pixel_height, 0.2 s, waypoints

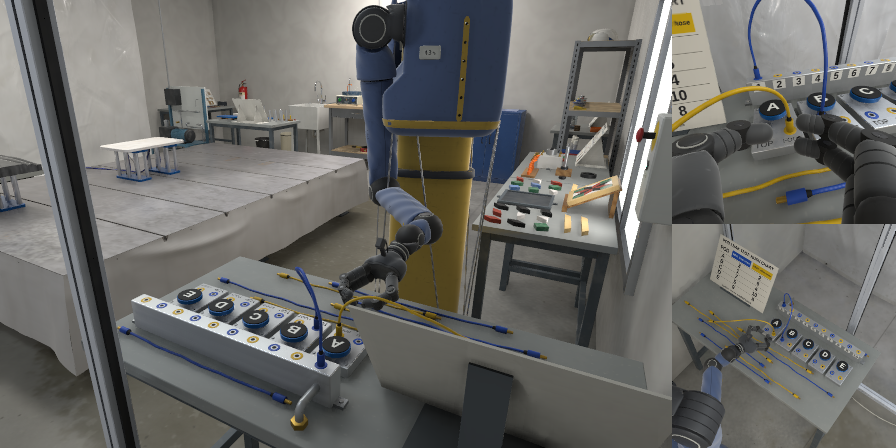R 49 519 894, -57 33 -75, -76 14 64, 24, tips 0 -24 158, 15 22 160, -15 23 160. Base. Camera 605, 0 34 94, 100 0 0

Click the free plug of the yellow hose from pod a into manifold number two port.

R360296100496489483501t500500500i500500500m500500500
